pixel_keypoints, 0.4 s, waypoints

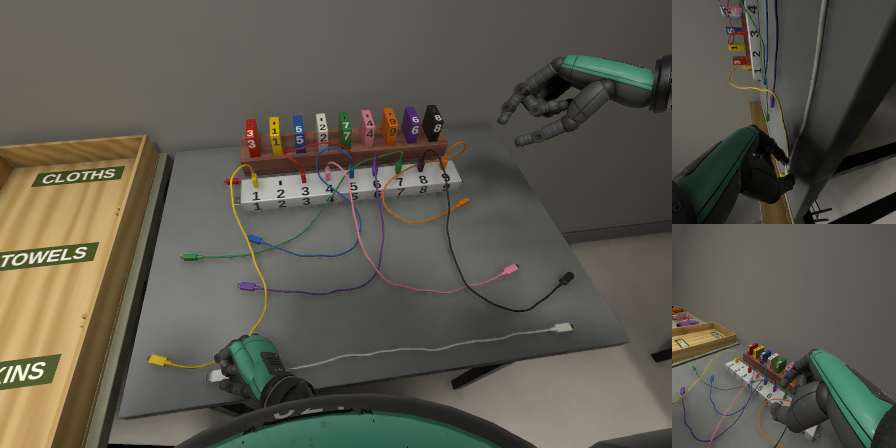R 247 -133 440, -58 51 64, -45 -85 27, 13, tips 15 27 124, 15 67 125, 6 44 74, -10 40 66, -21 39 60. L -172 240 511, -78 45 44, 15 81 -57, 3, tips 14 -35 124, 16 -62 125, 6 -44 69, -10 -40 61, -21 -39 55. Base. Head -8 52. Camera 575, 1 -58 -82

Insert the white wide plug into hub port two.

R776244498686370497670339500t501500500i500500500m500499500r500500500l500500500 L444686471388729475389710471t501494498i500507498m500500496r499498498l500499497 B500500500
